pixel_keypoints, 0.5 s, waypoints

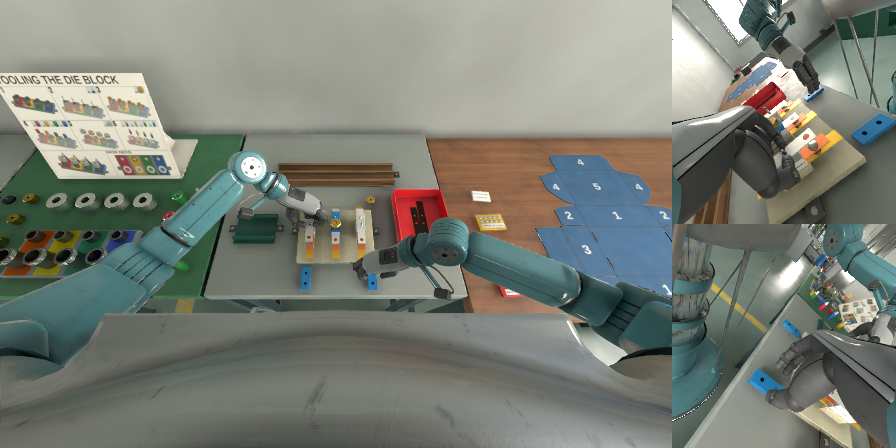R 97 131 576, 0 47 88, -100 -6 4, 33, tips 15 23 125, 24 70 126, 7 71 126. L -70 6 613, 7 59 81, -100 1 8, 6, tips 18 -32 106, 18 -62 109, 6 -44 65. Base. Head 0 62. Camera 609, 0 -47 -88

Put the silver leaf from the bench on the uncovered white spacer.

R545552509545576508527574508t500500500i500500500m500500500 L465461510471504510477504512t500498499i500504498m500500500 B500500500
